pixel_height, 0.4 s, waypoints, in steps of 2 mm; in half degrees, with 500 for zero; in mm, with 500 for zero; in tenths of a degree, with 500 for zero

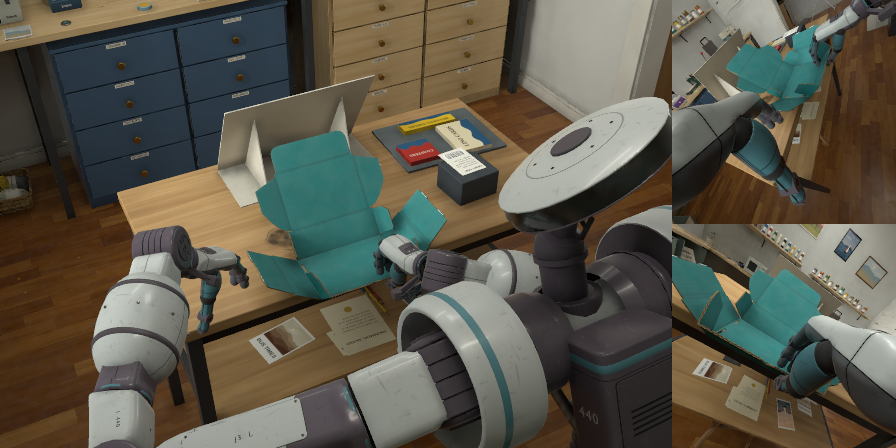R 88 1204 1332, -17 91 36, -38 -40 83, 16, tips 22 40 154, 30 76 154, 6 76 155. L -257 1102 1146, 0 100 0, -43 1 -90, 119, tips 21 14 152, 30 -129 153, 6 -130 155. Base. Camera 2101, -2 62 78, 100 2 0

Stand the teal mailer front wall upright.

R387274450500500500495t500505499i500497500m500496499 L221301500500500500500t500500500i500500500m500500500 B500500500
